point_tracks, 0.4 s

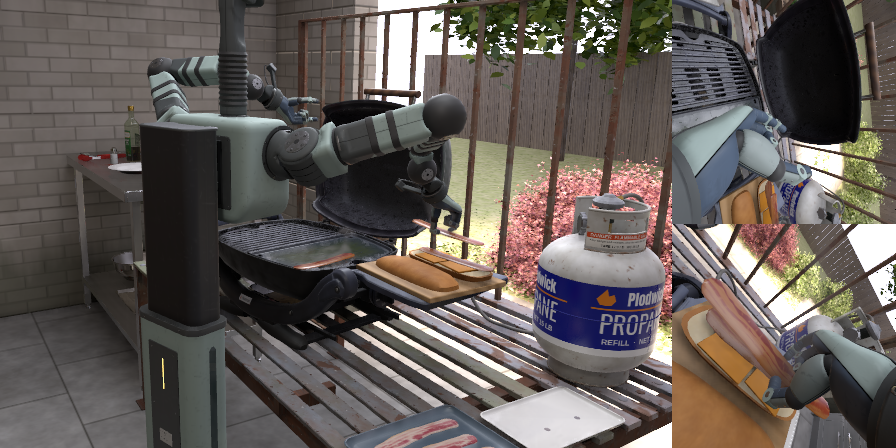R 279 27 1627, -2 97 24, 84 -11 52, 18, tips 14 18 90, 14 59 91, 5 37 54, -9 35 48. L -63 -329 1834, 100 0 6, 5 -59 -80, 39, tips 12 -4 104, 13 -74 105, 6 -37 62, -8 -34 55. Base. Camera 772, 2 -97 -24
0: (446.3, 187.5, 1.599)
1: (437.7, 234.3, 1.617)
2: (448.8, 232.6, 1.637)
3: (0.014, 0.018, 0.090)
4: (0.014, 0.059, 0.091)
5: (0.005, 0.037, 0.054)
6: (-0.009, 0.035, 0.048)
10: (271.9, 109.3, 1.827)
11: (313.6, 102.0, 1.811)
12: (313.2, 117.0, 1.858)
13: (0.012, -0.004, 0.104)
14: (0.013, -0.074, 0.105)
15: (0.006, -0.037, 0.062)
16: (-0.008, -0.034, 0.055)
base: (0.000, 0.000, 0.000)

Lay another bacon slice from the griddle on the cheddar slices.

0: (445.1, 196.5, 1.602)
1: (438.8, 242.7, 1.625)
2: (445.4, 241.5, 1.637)
3: (0.013, 0.022, 0.089)
4: (0.014, 0.055, 0.089)
5: (0.005, 0.037, 0.055)
6: (-0.009, 0.035, 0.049)
10: (271.8, 109.3, 1.827)
11: (313.6, 102.0, 1.811)
12: (313.2, 117.0, 1.858)
13: (0.012, -0.003, 0.105)
14: (0.013, -0.075, 0.105)
